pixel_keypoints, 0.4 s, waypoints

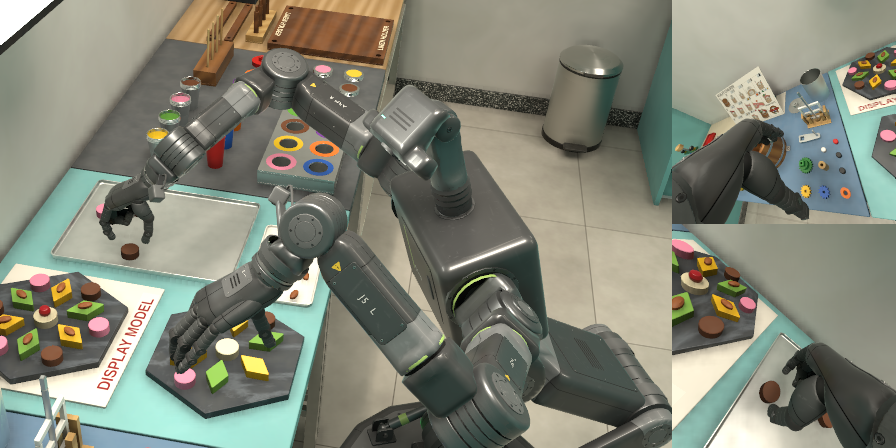R -401 24 1744, -7 80 60, -99 -11 3, 32, tips 15 14 124, 15 79 125, 6 43 74, -10 40 66, -21 39 60. L -145 158 1178, -7 80 60, 96 -10 25, 96, tips 15 12 123, 21 -106 124, 4 -106 125, -13 -107 122, -28 -104 102. Base. Camera 1139, 7 -80 -60

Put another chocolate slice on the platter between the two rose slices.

R289459509305536509283532509t500506500i500494500m500500500r500499499l499500500 L388575500432671500344689500 B500500500
